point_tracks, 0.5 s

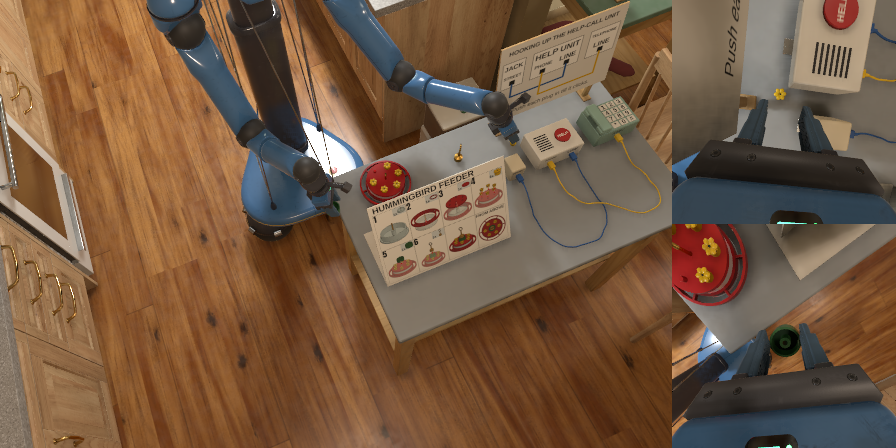R -4 -56 1759, 34 41 85, -5 91 -41, 43. L 564 -294 1850, 47 22 86, 34 85 -41, 45. Base. Camera 1690, -7 -42 -91
0: (319.3, 186.9, 1.657)
1: (334.1, 195.8, 1.772)
2: (333.0, 214.0, 1.746)
10: (501.5, 117.9, 1.748)
11: (514.3, 140.0, 1.837)
12: (505.0, 124.4, 1.864)
base: (0.000, 0.000, 0.000)

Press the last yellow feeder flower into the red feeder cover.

0: (319.2, 186.9, 1.657)
1: (333.8, 197.2, 1.770)
2: (333.0, 212.6, 1.748)
10: (504.3, 119.6, 1.768)
11: (516.6, 141.6, 1.857)
12: (507.3, 126.2, 1.884)
